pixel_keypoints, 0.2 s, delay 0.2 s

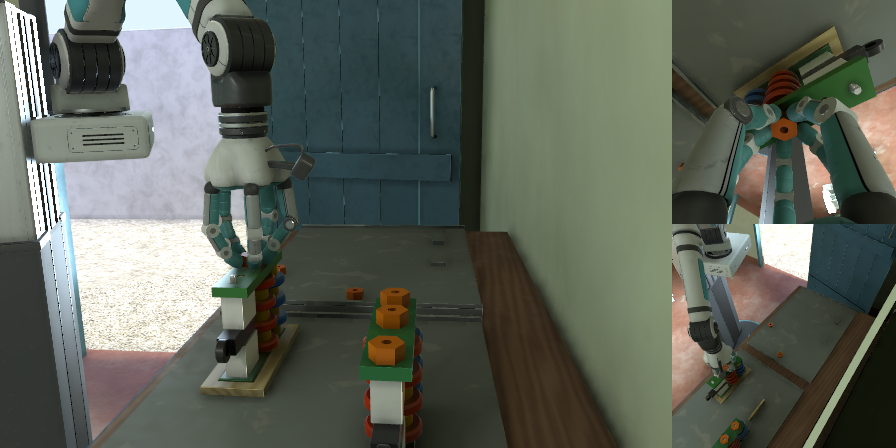R -107 38 797, 3 97 22, -100 1 8, 24, tips 0 -19 146, 18 -6 146, 12 16 146, -12 17 146, -18 -6 146. Base. Camera 358, -3 -98 -22

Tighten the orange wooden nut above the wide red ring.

R410404500422547491408541510t500506497i495504497m493496497r504493496l508502496 B500500500
